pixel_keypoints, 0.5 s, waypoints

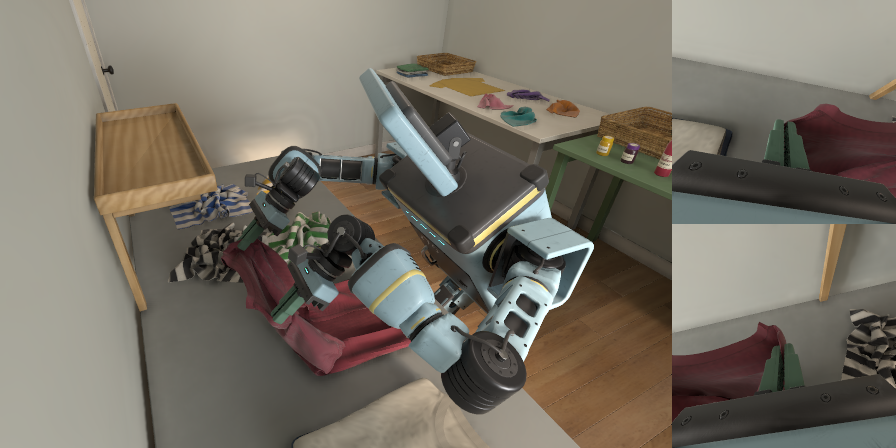R -221 45 949, -66 74 11, -44 -51 74, 4. L -109 175 771, -66 73 16, -39 -52 76, 4. Base. Camera 1611, 0 -83 -56

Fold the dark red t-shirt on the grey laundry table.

R417510511388570514385564508 L456613508417668518420686513
